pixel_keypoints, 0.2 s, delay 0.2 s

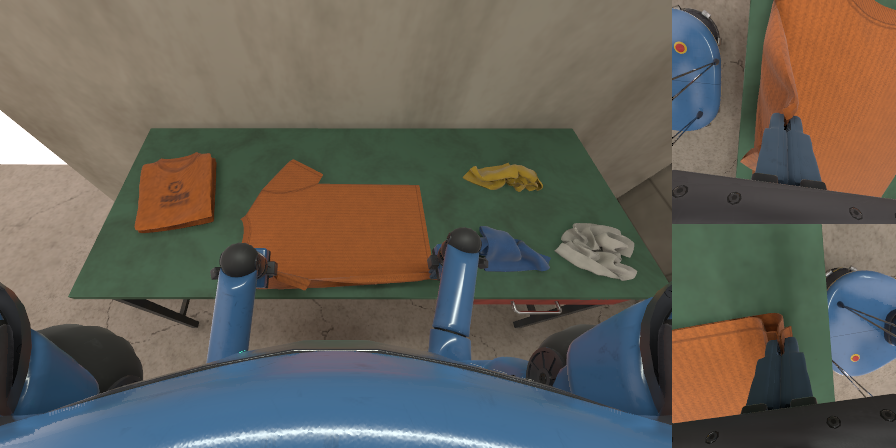R 312 158 856, 0 50 86, 0 86 -50, 5. L -195 138 770, 0 28 96, 0 -96 28, 4. Base. Head 0 60. Camera 1709, 0 -50 -87

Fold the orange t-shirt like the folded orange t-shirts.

R609534520595559509597565513 L423520549434532539434540542 B500500500
